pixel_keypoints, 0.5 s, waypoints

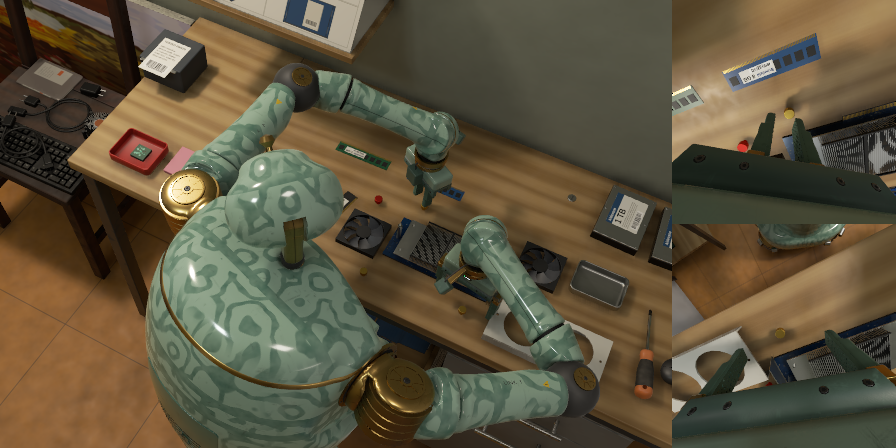R 259 144 1545, -2 55 84, -78 -54 33, 109. L 191 -63 1700, -3 56 83, 49 73 -48, 25. Base. Camera 1419, 2 -56 -83

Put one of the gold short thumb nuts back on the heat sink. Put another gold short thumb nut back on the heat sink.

R637574509654642510599594506 L595409501595470502582450501 B500500500
